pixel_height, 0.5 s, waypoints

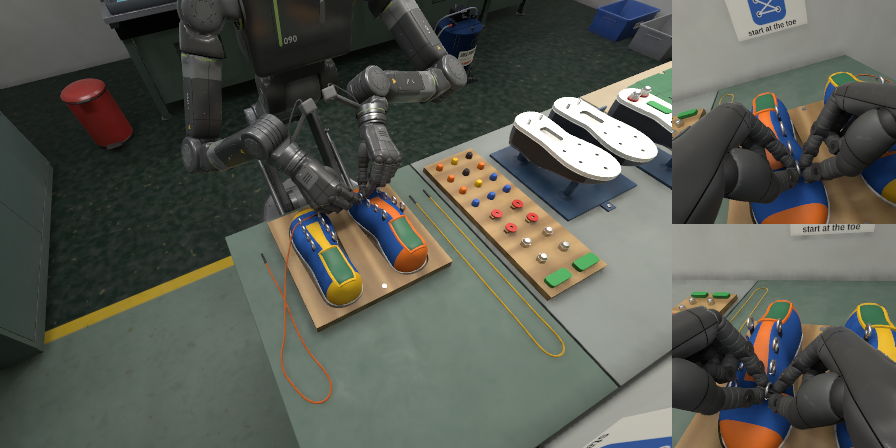R 18 531 472, 66 73 16, 36 -12 -93, 0, tips 15 38 125, 16 54 126, 6 44 67, -10 41 59, -22 41 54. L 41 522 486, -26 85 -45, -50 28 82, 0, tips 14 -39 125, 17 -55 125, 7 -43 69, -10 -41 61, -22 -40 55. Base. Camera 604, -3 80 61, 100 4 0

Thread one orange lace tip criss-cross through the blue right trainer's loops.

R348194089501500497504t500495500i499506500m500500507r500499506l501498505 L365188082t500495499i501505498m500500500r500500500l501501500
